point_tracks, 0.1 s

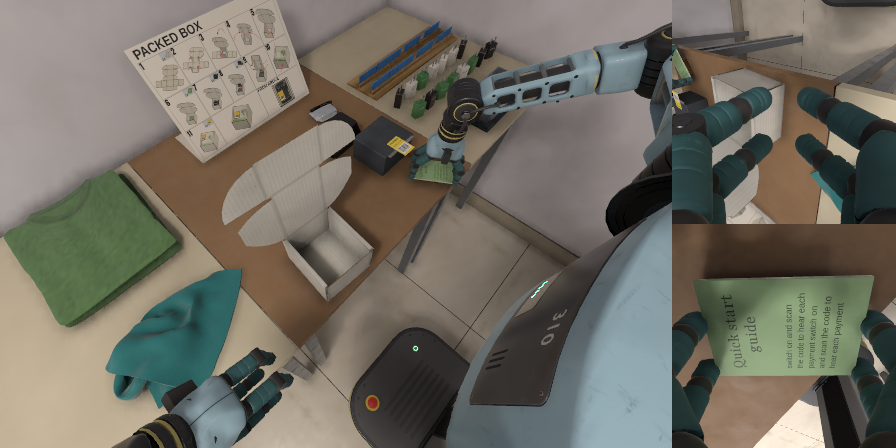R 258 -135 798, 0 51 86, 98 18 -10, 95, tips 19 -56 131, 19 55 132, -19 56 132, -19 -55 131. L -89 208 406, 46 0 89, -53 80 28, 15, tips 19 16 131, 19 -15 131, -19 -16 131, -19 16 131. Base. Camera 654, -2 -51 -86
0: (447.5, 137.9, 0.695)
1: (411.0, 168.5, 0.804)
2: (455.1, 175.6, 0.792)
3: (0.019, -0.056, 0.131)
4: (0.019, 0.055, 0.132)
5: (-0.019, 0.056, 0.132)
6: (-0.019, -0.055, 0.131)
10: (189.1, 434.1, 0.299)
11: (262.8, 386.9, 0.411)
12: (275.1, 369.6, 0.401)
13: (0.019, 0.016, 0.131)
14: (0.019, -0.015, 0.131)
15: (-0.019, -0.016, 0.131)
16: (-0.019, 0.016, 0.131)
base: (0.000, 0.000, 0.000)

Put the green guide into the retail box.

0: (452.7, 134.2, 0.683)
1: (417.7, 166.2, 0.792)
2: (456.7, 172.4, 0.782)
3: (0.019, -0.045, 0.133)
4: (0.019, 0.038, 0.134)
5: (-0.019, 0.038, 0.134)
6: (-0.019, -0.036, 0.133)
10: (189.2, 434.2, 0.299)
11: (262.9, 386.9, 0.410)
12: (275.2, 369.6, 0.401)
13: (0.019, 0.017, 0.131)
14: (0.019, -0.016, 0.131)
